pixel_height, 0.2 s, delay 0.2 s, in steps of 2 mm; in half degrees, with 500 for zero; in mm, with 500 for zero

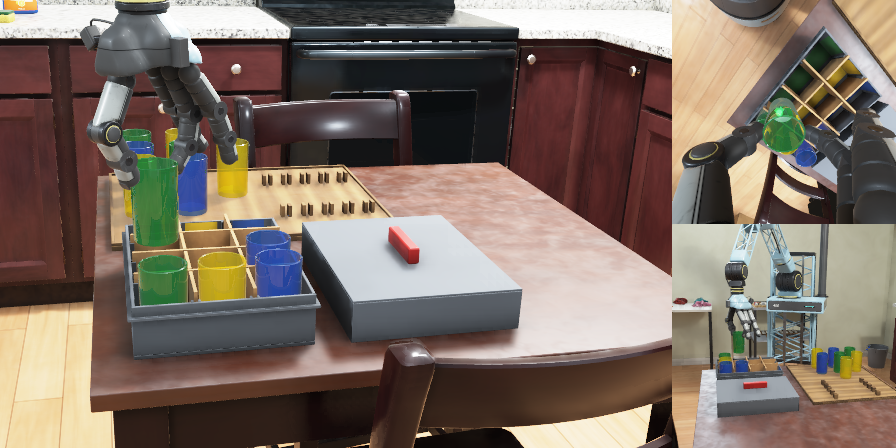R -206 284 1004, 3 100 3, 62 -4 78, 48, tips 0 -37 176, 30 102 174, 0 34 178, -30 95 176. Camera 1247, 1 33 94, 100 -3 0

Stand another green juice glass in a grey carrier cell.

R156208453501500500486t500514496i500506496m500478494r500500500
